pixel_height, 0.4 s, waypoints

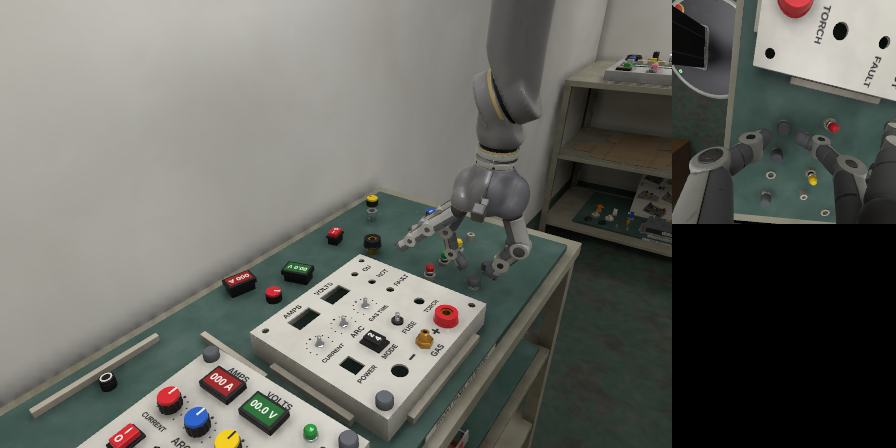R 217 435 648, -5 100 2, -86 -5 50, 29, tips 0 -27 176, 30 125 157, 0 25 178, -30 125 157. Base. Camera 501, -2 48 88, 100 5 0

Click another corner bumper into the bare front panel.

R475268053501501499499t500501500i500500500m500499500r500500500 B500500500
